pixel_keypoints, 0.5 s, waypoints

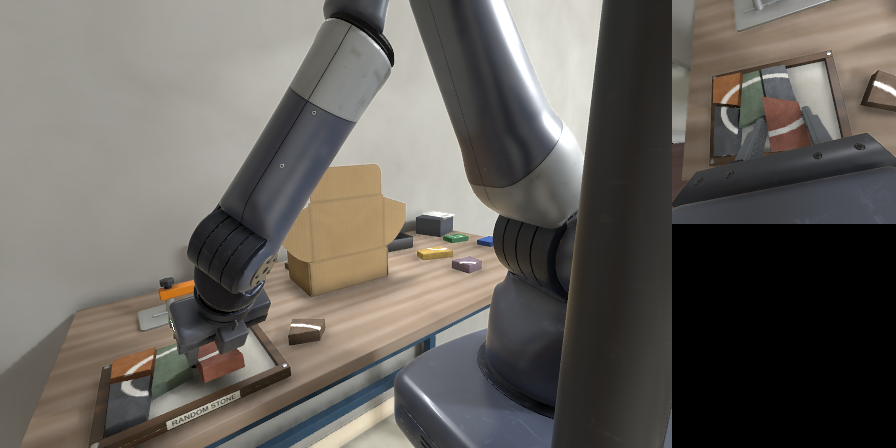R -179 179 450, -35 69 64, 77 -17 61, 51. Base. Camera 322, -5 -98 -21

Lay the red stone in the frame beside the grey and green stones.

R390628505358704512400676498 B500500500
